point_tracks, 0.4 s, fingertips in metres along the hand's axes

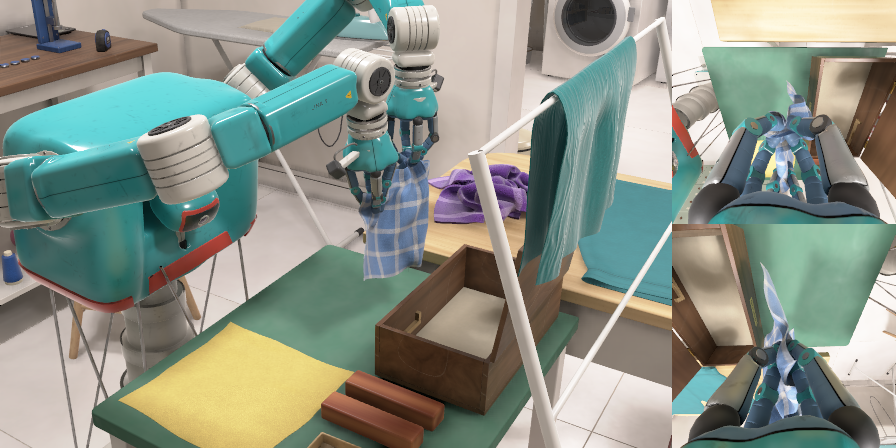R 60 -32 1242, 10 83 54, -17 -52 83, 0, tips 0 -4 125, 7 0 126, 0 9 127, -6 0 128. L 123 -109 1320, 2 90 44, 98 -11 18, 8, tips 0 10 122, 7 0 122, 0 -11 122, -9 0 122. Base. Camera 737, -1 -90 -44
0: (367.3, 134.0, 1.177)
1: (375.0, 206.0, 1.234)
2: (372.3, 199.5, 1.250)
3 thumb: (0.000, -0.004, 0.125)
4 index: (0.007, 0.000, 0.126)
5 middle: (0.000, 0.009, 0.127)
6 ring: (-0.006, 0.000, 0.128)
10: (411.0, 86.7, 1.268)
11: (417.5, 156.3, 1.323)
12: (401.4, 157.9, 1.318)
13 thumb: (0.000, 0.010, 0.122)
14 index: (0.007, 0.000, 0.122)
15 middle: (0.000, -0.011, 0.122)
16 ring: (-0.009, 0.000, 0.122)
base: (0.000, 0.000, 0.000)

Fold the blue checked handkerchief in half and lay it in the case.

0: (376.6, 128.4, 1.182)
1: (376.8, 204.7, 1.226)
2: (373.6, 199.5, 1.243)
3 thumb: (0.000, 0.022, 0.105)
4 index: (-0.030, 0.000, 0.096)
5 middle: (0.000, -0.031, 0.095)
6 ring: (0.036, 0.000, 0.095)
10: (409.7, 92.8, 1.276)
11: (413.9, 162.0, 1.330)
12: (402.4, 163.1, 1.327)
13 thumb: (0.000, -0.010, 0.108)
14 index: (-0.020, 0.000, 0.100)
15 middle: (0.000, 0.016, 0.101)
16 ring: (0.020, 0.000, 0.099)
